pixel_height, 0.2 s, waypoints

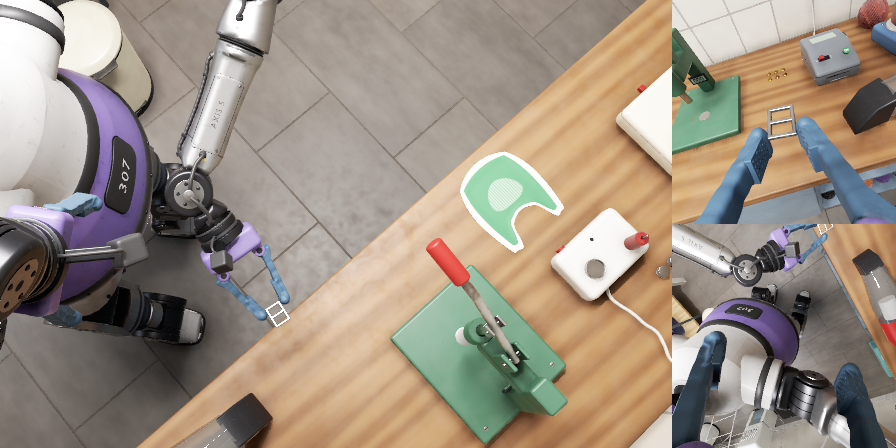R -260 660 116, -6 98 18, -16 17 -97, 100. L -101 1030 115, 53 45 -72, -80 -1 -59, 25. Camera 1207, 0 97 22, 100 0 0

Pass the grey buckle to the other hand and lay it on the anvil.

R144285477535525518500 L287301169494527499492
